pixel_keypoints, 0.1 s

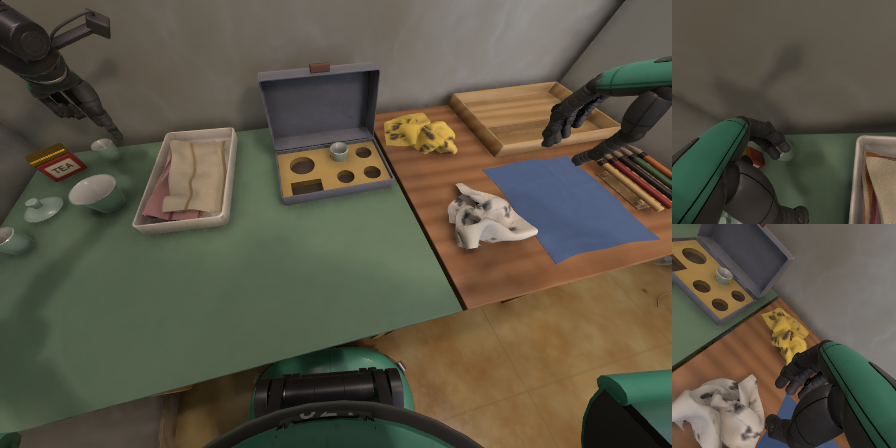R 346 -115 334, -1 53 85, -43 -77 47, 30, tips 15 24 124, 21 69 126, 4 70 125, -13 70 121, -28 72 109. L -490 -212 482, -1 54 84, 76 55 -34, 62, tips 15 -8 124, 24 -85 125, 6 -85 125, -10 -40 66, -21 -39 59. Base. Head -4 44. Camera 423, 2 -53 -85

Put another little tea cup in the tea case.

R831242500747400497713368503i500500500m500500500l500500500 L203256529271359529255340517t500500500i500501500m500500500r500500500l500500500 B500500500 E501500
